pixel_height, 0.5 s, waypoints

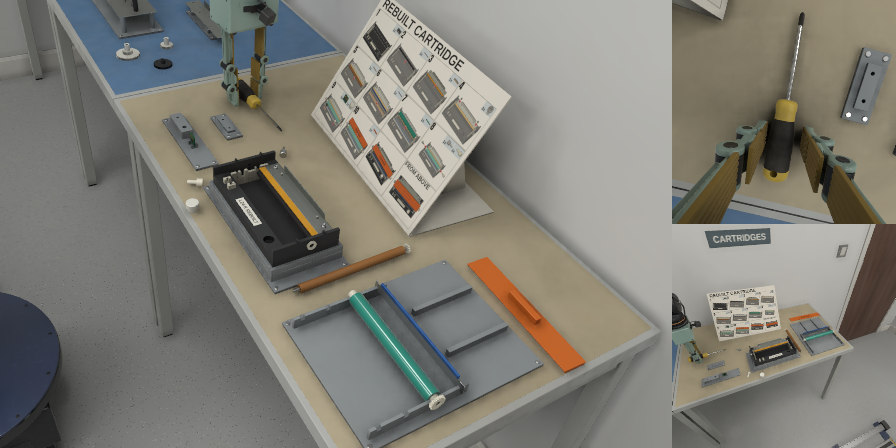R -136 799 1333, 0 100 0, -80 0 -60, 46. Base. Camera 818, 6 66 75, 100 -8 0

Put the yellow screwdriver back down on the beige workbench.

R244074058500499500500 B500500500
